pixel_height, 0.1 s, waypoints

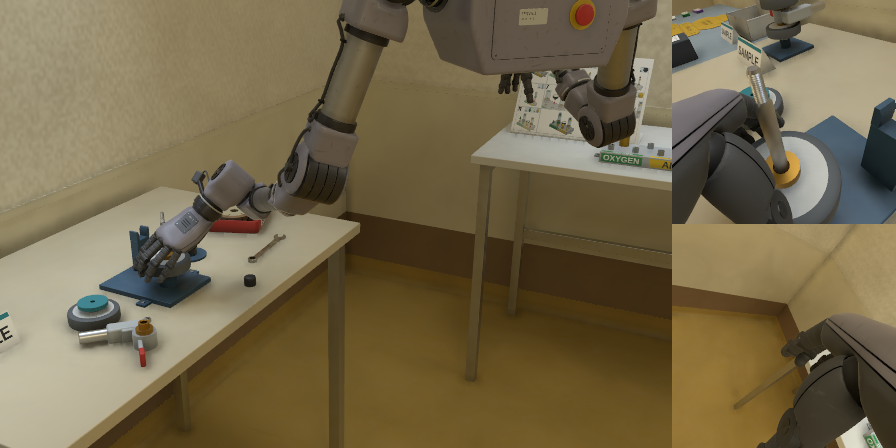R 450 412 1908, 0 100 0, -33 0 94, 96, tips 15 -12 123, 26 105 124, 5 106 125, -16 106 122, -40 102 103. L -358 670 1477, -32 90 29, 68 1 73, 96, tips 15 19 119, 27 -111 121, 5 -112 122, -17 -112 118, -40 -102 103. Base. Camera 737, 0 37 93, 100 0 0

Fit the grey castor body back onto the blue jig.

L164249089i500499500m500500500r500501501l500496497 B500500500
